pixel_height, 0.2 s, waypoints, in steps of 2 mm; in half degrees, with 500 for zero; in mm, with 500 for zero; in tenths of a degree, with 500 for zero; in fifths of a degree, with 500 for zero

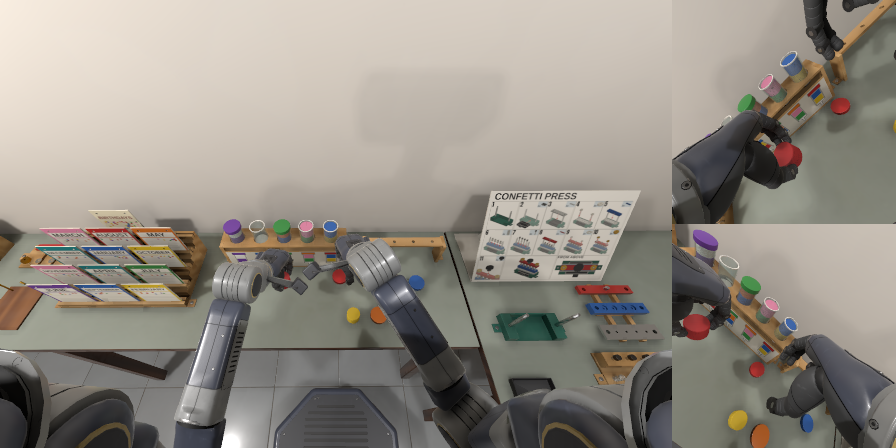R 24 586 320, -1 100 0, -19 0 98, 61, tips 15 9 124, 24 85 125, 6 84 125, -10 40 66, -22 39 60. L -139 641 315, 0 100 0, -17 0 -99, 31, tips 15 -22 124, 24 -68 125, 6 -69 126, -10 -42 57, -22 -41 51. Base. Head 0 52. Camera 1588, 0 79 61, 100 0 0

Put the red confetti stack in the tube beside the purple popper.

R352274490500499499501t500499500i500500500m500500500r500500500l501500499 L275260490500500500485t501485497i499507499m500508498r500500500l501501501 B500500500 E500500
